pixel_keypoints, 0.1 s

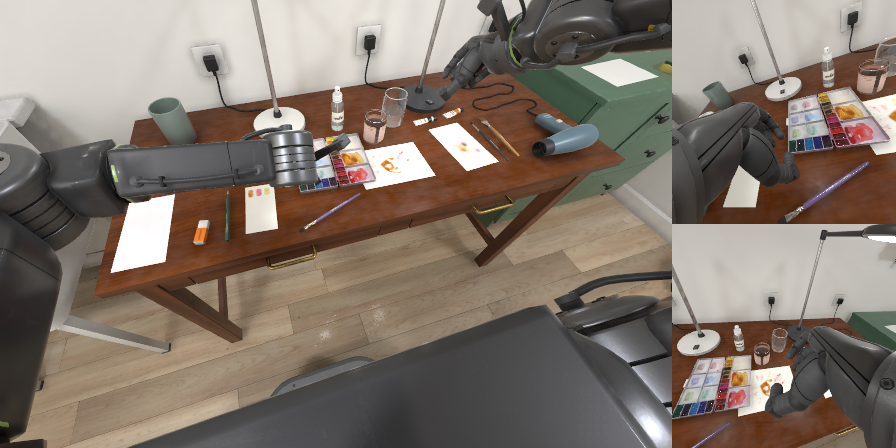R 178 -235 438, -51 32 80, 30 -80 52, 25, tips 14 13 91, 13 65 91, 5 37 63, -8 34 55, -18 33 50. L -53 -108 547, 29 32 90, 54 72 -43, 12, tips 14 -22 90, 14 -56 92, 5 -37 62, -8 -34 56, -18 -33 50. Camera 511, 0 -56 -83

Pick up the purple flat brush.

R638226595582335560580315564t500500500i500500500m500499500r500500500l500500500 L474406560491464548482448550t500500500i499500500m500500499r500500501l500500500
